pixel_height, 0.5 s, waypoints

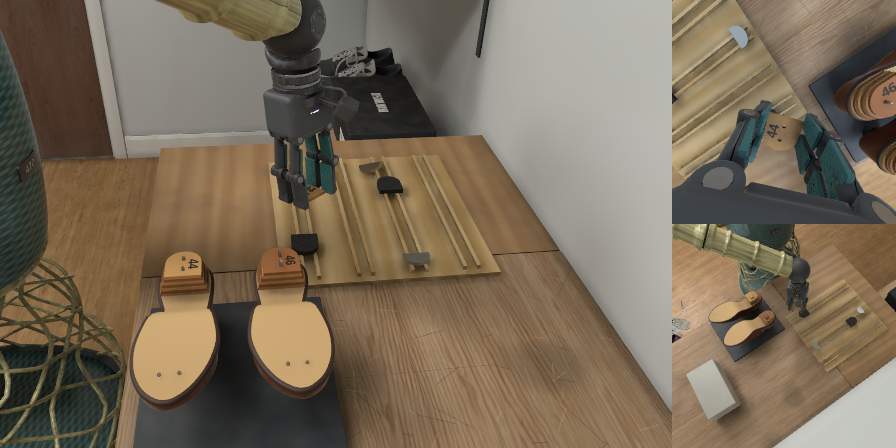R -26 499 800, 10 99 -7, -68 1 -74, 43. Base. Camera 655, 2 58 82, 100 -3 0

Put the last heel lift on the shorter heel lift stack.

R289216174506554507490 B500500500
